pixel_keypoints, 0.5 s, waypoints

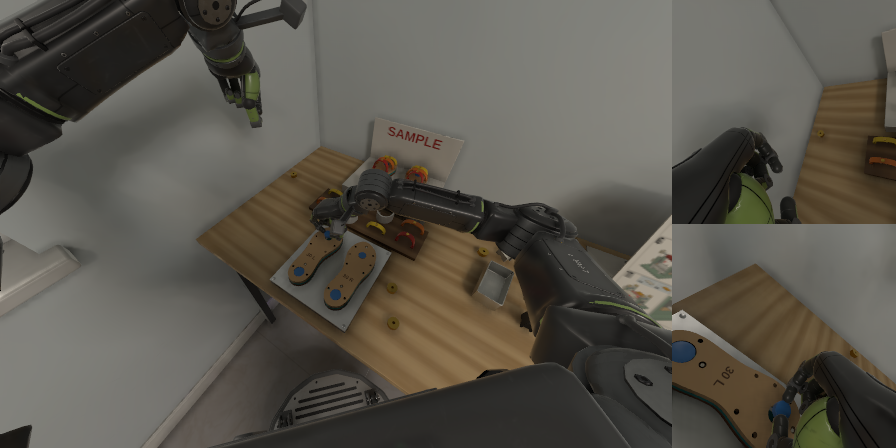R -21 29 615, 1 66 75, -84 -41 36, 7, tips 18 31 107, 18 61 108, 6 45 63, -10 43 56, -22 41 51. L -154 -205 448, 0 66 75, 19 74 -65, 16, tips 17 -25 106, 17 -69 107, 6 -44 74, -10 -40 66, -21 -39 59. Base. Head -11 49. Camera 534, 0 -66 -75

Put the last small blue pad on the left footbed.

R488469529494518522489515518t500504497i501495498m500500500r500500500l501499501 L404234501422353497423339505t499500500i500500500m500500500r500500500l500500500 B500500500
